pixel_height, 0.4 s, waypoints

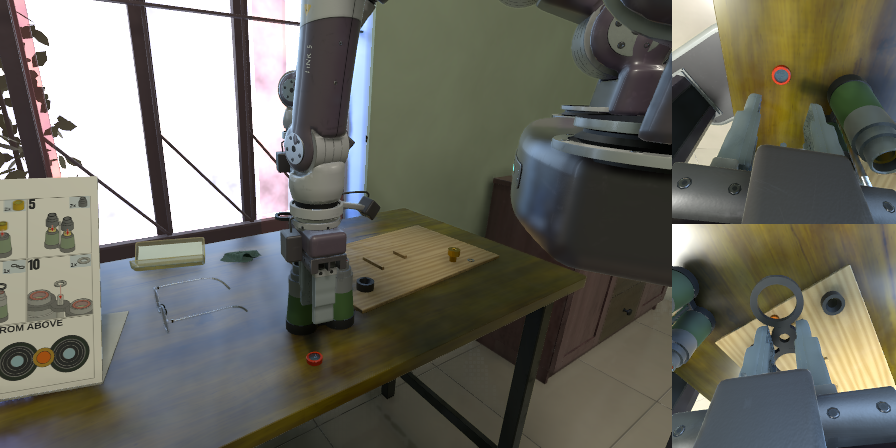R -62 224 724, 1 100 0, -28 0 96, 22. L -21 289 479, 1 100 0, -39 0 92, 41. Base. Camera 382, 1 33 94, 100 -3 0

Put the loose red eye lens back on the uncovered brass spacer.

R301209159500500500478 L314351016500499500500 B500500500
